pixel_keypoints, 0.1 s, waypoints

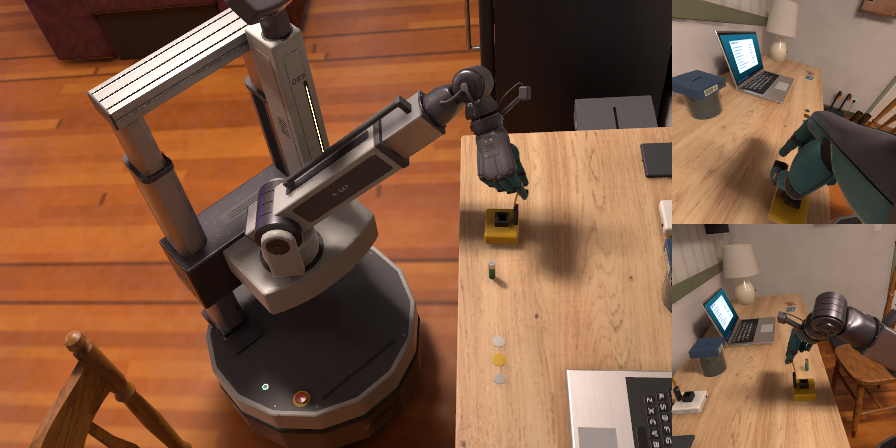R 375 -74 1550, 58 58 57, -18 78 -60, 2, tips 15 32 122, 15 66 123, 7 33 74, -8 29 68, -17 31 60. Camera 1336, -17 -63 -76

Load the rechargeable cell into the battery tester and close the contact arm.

R655387491683435493682454489t500492500i500506500m500501505r499501504l500501504
